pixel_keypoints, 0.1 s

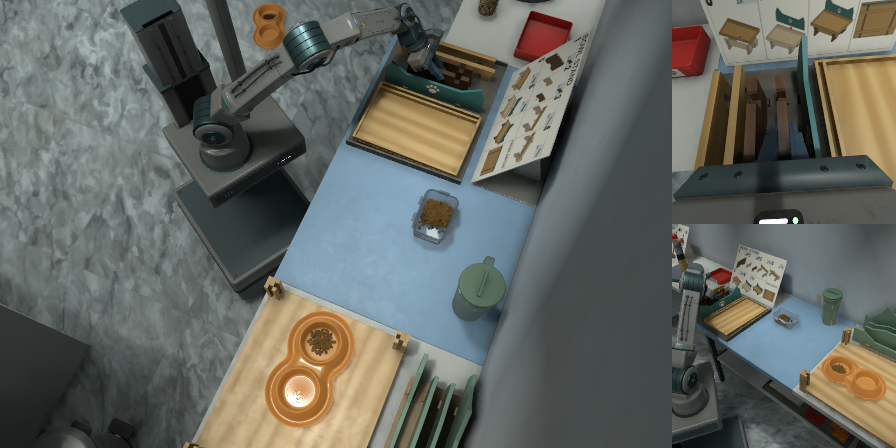R 315 -452 1729, 62 53 58, -40 85 -34, 13. Base. Camera 1502, -4 -39 -92

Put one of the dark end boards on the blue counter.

R582233501604271500602279503 B500500500
